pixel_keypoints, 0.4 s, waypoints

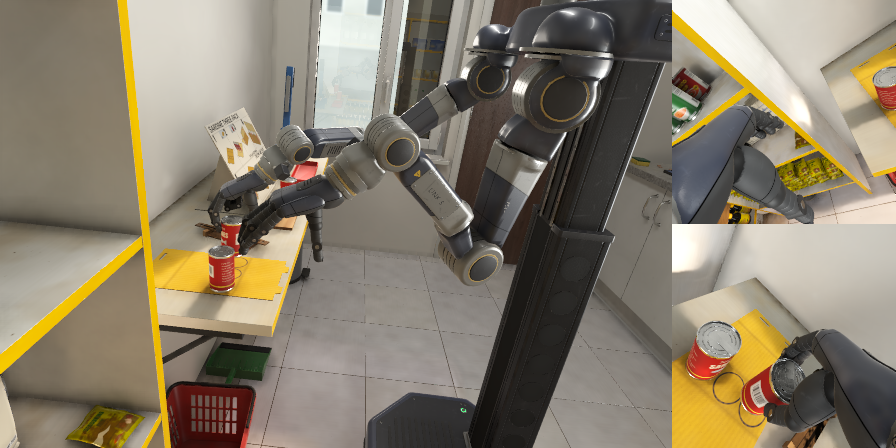R -238 6 962, -18 91 36, -97 -11 -22, 46, tips 16 16 125, 23 78 126, 6 78 125, -10 43 56, -22 42 51. L -85 39 662, -26 89 36, 96 20 20, 96, tips 15 12 123, 21 -106 124, 4 -106 125, -13 -107 122, -28 -104 102. Camera 1348, 9 -92 -39

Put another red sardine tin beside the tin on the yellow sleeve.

R402434494408509493386506496t501518497i500491499m500491498r500500500l501499501 L464429501
